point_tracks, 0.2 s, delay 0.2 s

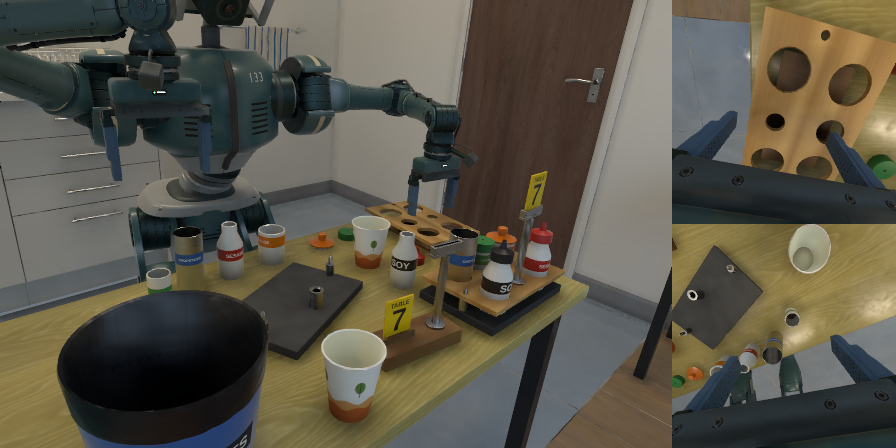R -248 -82 668, -5 93 37, -86 15 -49, 110. L 228 -42 1119, -5 93 37, -84 17 -52, 110. Base. Camera 1155, 5 -93 -37
0: (153.8, 78.6, 0.623)
1: (206.6, 162.0, 0.700)
2: (112.0, 170.3, 0.636)
10: (436.4, 156.5, 1.074)
11: (409.6, 209.6, 1.085)
12: (449.4, 201.6, 1.152)
base: (0.000, 0.000, 0.000)

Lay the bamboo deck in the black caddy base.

0: (153.8, 78.6, 0.623)
1: (206.7, 161.9, 0.700)
2: (112.1, 170.3, 0.636)
10: (435.0, 165.5, 1.082)
11: (408.3, 218.2, 1.092)
12: (447.8, 209.8, 1.160)
